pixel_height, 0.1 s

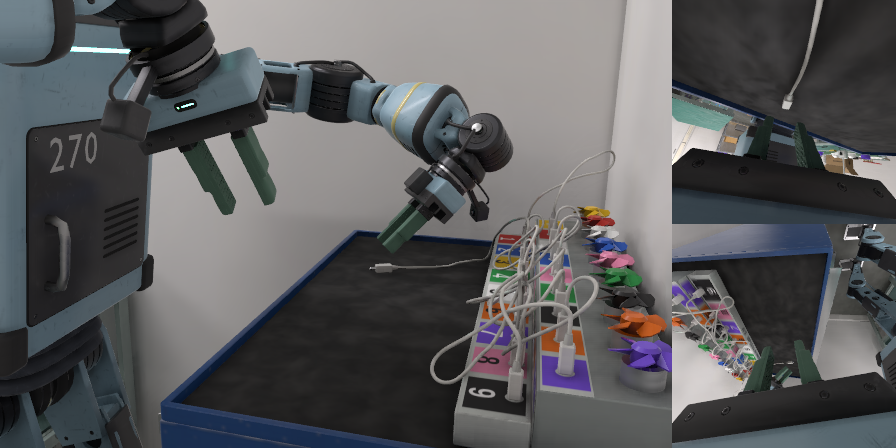R -82 112 569, 32 87 39, -95 27 18, 30. L 84 260 950, -70 71 -11, 16 0 -99, 30. Base. Camera 310, 0 24 97, 100 0 0

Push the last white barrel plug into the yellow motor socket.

R244193198500500500500 L389247039500500500496 B500500500
